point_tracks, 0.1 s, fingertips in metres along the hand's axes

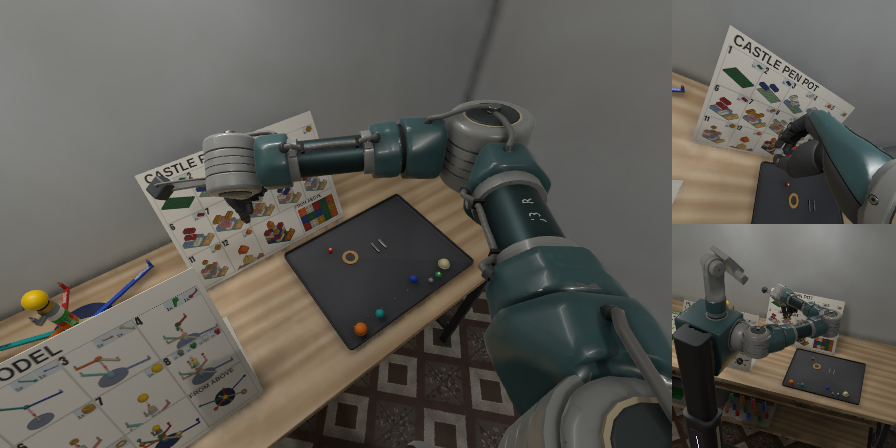R -176 -21 630, 1 65 76, -29 -73 62, 6, tips 16 37 125, 23 59 125, 6 58 126, -10 41 60, -21 40 55. Base. Head -24 50. Camera 707, -1 -64 -77
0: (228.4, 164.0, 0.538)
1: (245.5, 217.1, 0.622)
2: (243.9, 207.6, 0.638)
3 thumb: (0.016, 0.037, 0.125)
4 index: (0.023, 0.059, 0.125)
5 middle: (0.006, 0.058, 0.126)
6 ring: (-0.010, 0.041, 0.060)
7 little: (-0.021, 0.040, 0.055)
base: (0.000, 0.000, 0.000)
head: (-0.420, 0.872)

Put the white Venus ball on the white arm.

0: (225.8, 164.5, 0.539)
1: (243.3, 216.3, 0.625)
2: (242.2, 209.1, 0.637)
3 thumb: (0.016, 0.041, 0.124)
4 index: (0.023, 0.057, 0.125)
5 middle: (0.006, 0.056, 0.125)
6 ring: (-0.010, 0.042, 0.060)
base: (0.018, 0.038, 0.097)
